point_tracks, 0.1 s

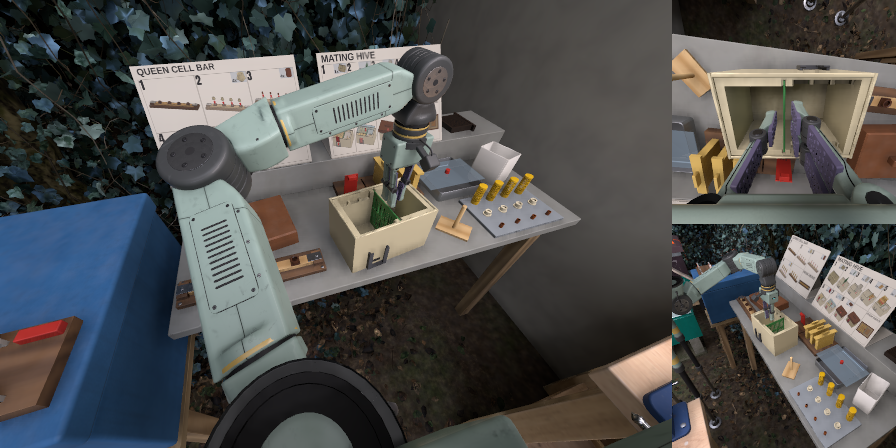R 137 -69 569, -1 69 72, -91 29 -28, 18. Base. Camera 548, 0 -69 -73
0: (404.6, 146.5, 0.482)
1: (400.5, 191.5, 0.575)
2: (386.7, 195.6, 0.564)
base: (0.000, 0.000, 0.000)

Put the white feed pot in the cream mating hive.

0: (404.6, 146.6, 0.483)
1: (400.4, 191.5, 0.575)
2: (386.7, 195.6, 0.565)
base: (0.014, -0.008, -0.026)
